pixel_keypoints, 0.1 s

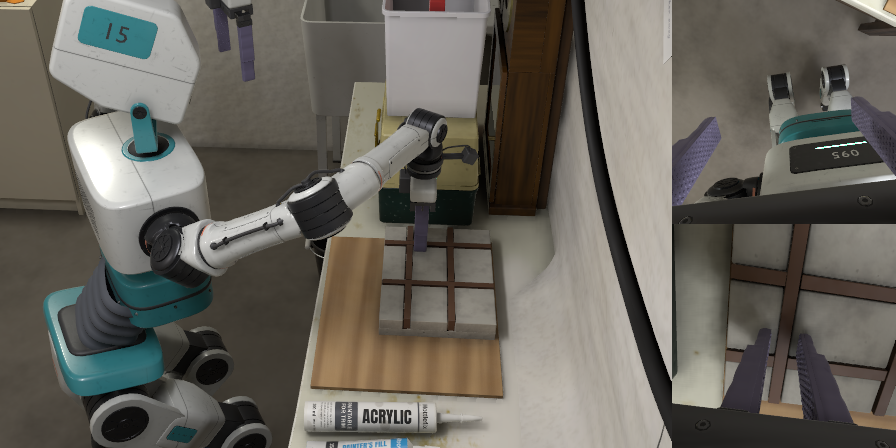R 167 31 1779, 2 79 62, -9 62 -78, 26. L -201 -330 1810, 2 78 62, 43 55 -72, 128. Base. Camera 2055, -2 -78 -62

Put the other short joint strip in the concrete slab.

R585433490583488499583529481 L394170500 B500500500
